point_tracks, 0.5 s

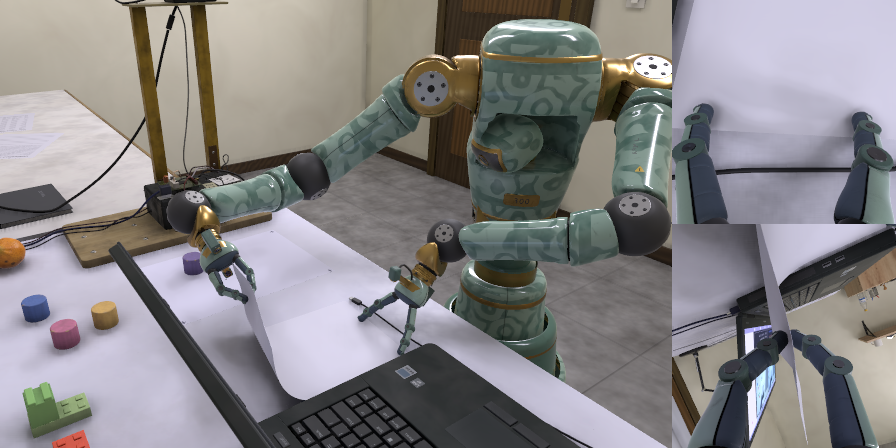R -128 100 773, 57 68 -46, 82 -49 29, 0, tips 0 -2 98, 0 6 99. L 69 163 835, -60 80 -5, -53 -35 77, 83, tips 0 50 97, 0 -49 97. Camera 500, 0 -91 -41
0: (203.8, 234.7, 0.829)
1: (236.9, 298.1, 0.771)
2: (249.4, 290.6, 0.776)
3: (0.000, -0.002, 0.098)
4: (0.000, 0.006, 0.099)
10: (427.8, 267.2, 0.841)
11: (361.3, 314.8, 0.875)
12: (402.4, 349.0, 0.795)
13: (0.000, 0.050, 0.097)
14: (0.000, -0.049, 0.097)

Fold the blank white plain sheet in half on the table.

0: (227.0, 216.0, 0.823)
1: (251.6, 289.7, 0.780)
2: (264.5, 285.3, 0.790)
3: (0.000, 0.004, 0.095)
4: (0.000, -0.002, 0.096)
10: (427.6, 268.8, 0.842)
11: (363.1, 318.2, 0.872)
12: (400.2, 349.1, 0.800)
13: (0.000, 0.048, 0.097)
14: (0.000, -0.045, 0.099)
